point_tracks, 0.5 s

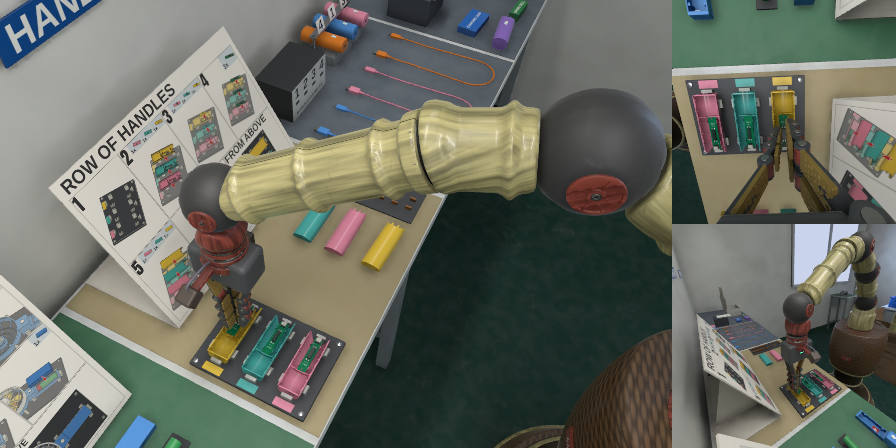R -151 140 923, -3 62 79, -89 -37 26, 6. Camera 864, 2 -62 -79
0: (228.7, 270.1, 0.828)
1: (244.6, 316.3, 0.919)
2: (230.6, 309.6, 0.926)

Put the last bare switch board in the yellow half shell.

0: (229.2, 269.3, 0.830)
1: (245.1, 315.6, 0.921)
2: (230.9, 308.8, 0.928)
